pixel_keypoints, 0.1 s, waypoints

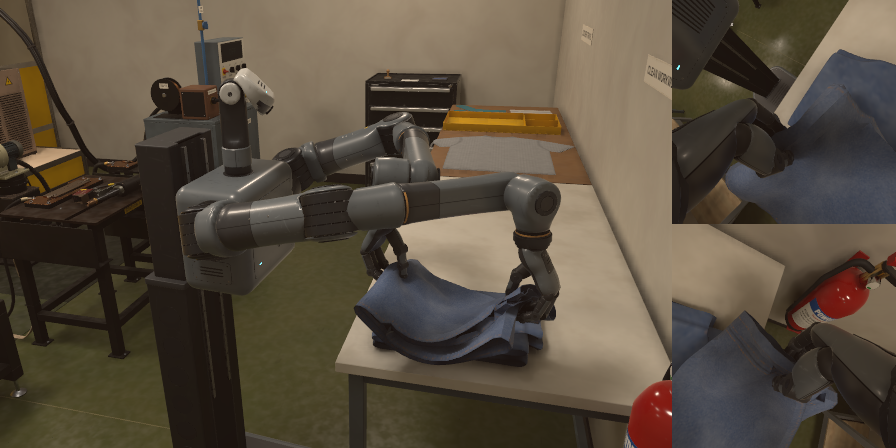R 343 152 1093, -43 69 59, 72 65 -24, 14, tips 18 34 123, 25 63 124, 6 65 124, -14 61 122. L 133 106 1221, 46 89 3, 69 -34 -65, 7, tips 17 -37 122, 25 -61 124, 6 -61 124, -14 -59 122. Base. Camera 1590, -2 -93 -37

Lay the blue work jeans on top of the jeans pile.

R717555498672611497681622500t500511496i499492497m500497499r500499499 L534497499564570502557574498t502490497i499506498m500501499r500501499 B500500611
